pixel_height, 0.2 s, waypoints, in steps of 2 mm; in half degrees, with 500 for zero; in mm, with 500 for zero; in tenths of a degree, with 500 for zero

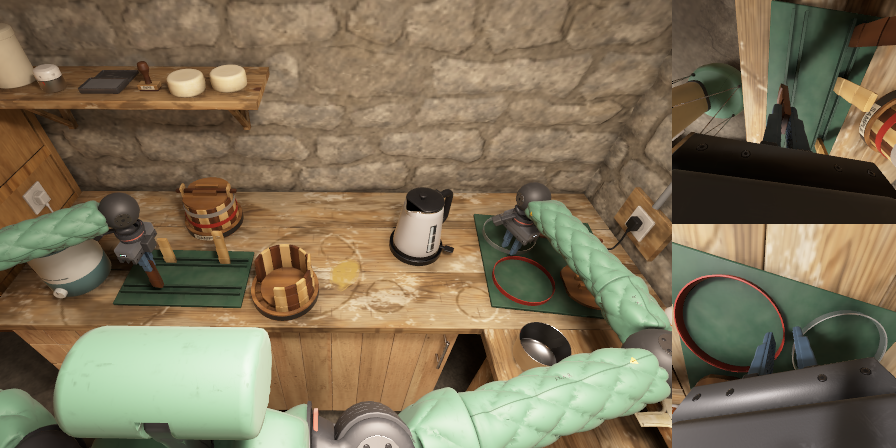R 557 891 803, 0 100 0, -36 0 93, 26. L -527 816 669, -1 100 1, 14 -1 99, 8. Base. Camera 1873, 0 70 71, 100 0 0

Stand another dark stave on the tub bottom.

R509246491 L170268528499507499492
